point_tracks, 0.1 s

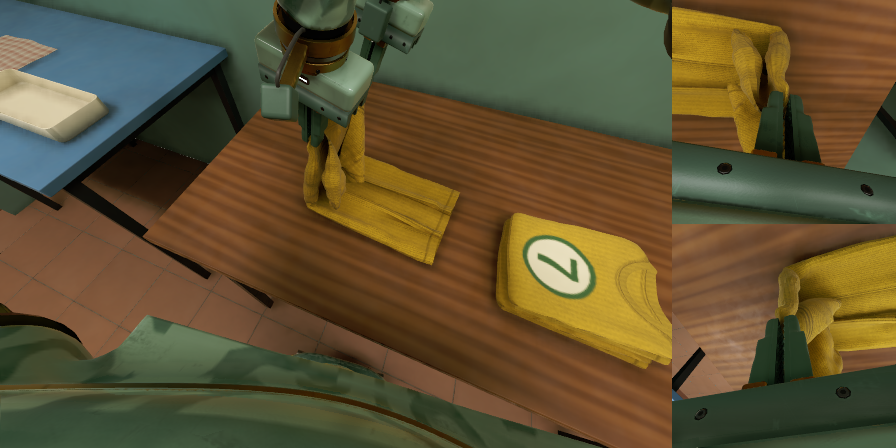R 49 -250 410, -20 44 88, 85 52 -7, 3. L -33 -128 338, -11 31 95, -85 -52 7, 4. Base. Head 14 60. Camera 422, 0 -50 -87
0: (391.5, -12.3, 0.305)
1: (357.4, 75.1, 0.411)
2: (369.0, 81.7, 0.409)
10: (314.1, 49.2, 0.225)
11: (304.7, 129.1, 0.339)
12: (319.1, 137.6, 0.338)
base: (0.000, 0.000, 0.000)
head: (0.244, 1.047)

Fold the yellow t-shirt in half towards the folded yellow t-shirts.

0: (392.9, -12.4, 0.305)
1: (358.4, 75.1, 0.411)
2: (369.9, 81.6, 0.409)
10: (315.9, 48.4, 0.224)
11: (305.8, 128.8, 0.338)
12: (320.2, 137.2, 0.337)
head: (0.241, 1.046)
